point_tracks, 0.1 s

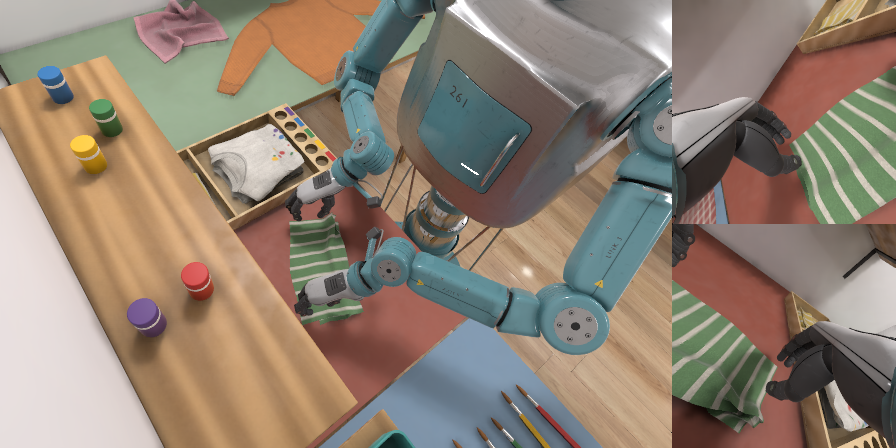R -61 -22 957, -17 52 84, -97 4 -23, 36, tips 15 21 124, 21 72 125, 4 72 125. L -34 166 851, -15 52 84, 96 -12 25, 30, tips 15 -24 124, 21 -69 125, 4 -70 125. Base. Camera 866, 11 -51 -85
0: (315.6, 182.4, 0.857)
1: (320.6, 213.0, 0.963)
2: (296.8, 214.0, 0.951)
3: (0.015, 0.021, 0.124)
4: (0.021, 0.072, 0.125)
5: (0.004, 0.072, 0.125)
10: (326.4, 279.6, 0.750)
11: (330.5, 301.1, 0.857)
12: (306.8, 305.3, 0.845)
13: (0.015, -0.024, 0.124)
14: (0.021, -0.069, 0.125)
15: (0.004, -0.070, 0.125)
base: (0.000, 0.000, 0.000)

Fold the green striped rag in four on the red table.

0: (308.7, 186.6, 0.866)
1: (316.7, 216.1, 0.973)
2: (292.9, 217.3, 0.963)
3: (0.015, 0.021, 0.125)
10: (320.5, 283.6, 0.759)
11: (326.9, 303.8, 0.866)
12: (303.1, 308.3, 0.855)
